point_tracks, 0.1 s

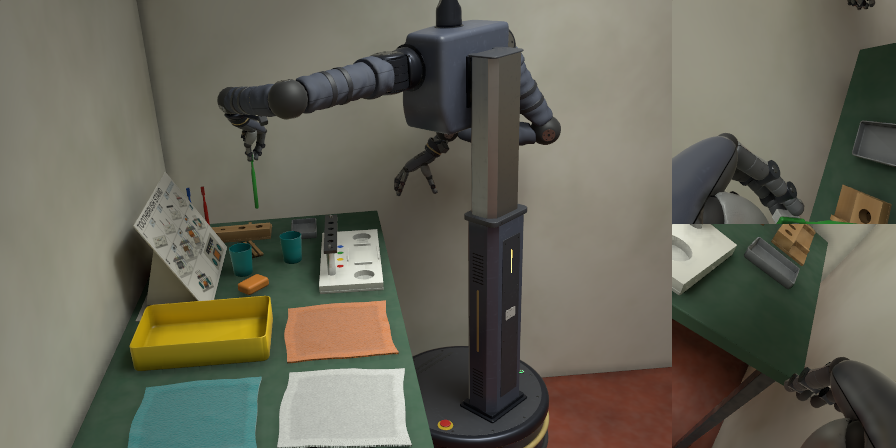R 264 -108 2380, 7 92 38, -99 4 9, 96, tips 15 -12 123, 21 106 124, 4 106 125, -13 107 122, -28 104 102. L -246 -202 2146, -15 85 51, -55 36 -76, 6, tips 15 -35 124, 23 -53 125, 6 -58 126, -10 -43 58, -21 -41 53. Base. Camera 906, -7 -92 -38
0: (414.4, 155.2, 2.334)
1: (433.4, 189.4, 2.375)
2: (397.8, 191.0, 2.385)
3: (0.015, -0.012, 0.123)
4: (0.021, 0.106, 0.124)
5: (0.004, 0.106, 0.125)
6: (-0.013, 0.107, 0.122)
7: (-0.028, 0.104, 0.102)
10: (255.7, 117.3, 2.085)
11: (249.0, 156.0, 2.136)
12: (254.6, 153.5, 2.156)
13: (0.015, -0.035, 0.124)
14: (0.023, -0.053, 0.125)
15: (0.006, -0.058, 0.126)
16: (-0.010, -0.043, 0.058)
17: (-0.021, -0.041, 0.053)
base: (0.000, 0.000, 0.000)

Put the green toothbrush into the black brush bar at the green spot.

0: (414.4, 155.1, 2.334)
1: (433.4, 189.4, 2.374)
2: (397.9, 191.0, 2.385)
10: (263.8, 116.9, 2.060)
11: (258.4, 155.4, 2.117)
12: (263.3, 153.6, 2.131)
13: (0.014, -0.040, 0.123)
15: (0.006, -0.053, 0.124)
16: (-0.011, -0.042, 0.058)
17: (-0.021, -0.041, 0.052)
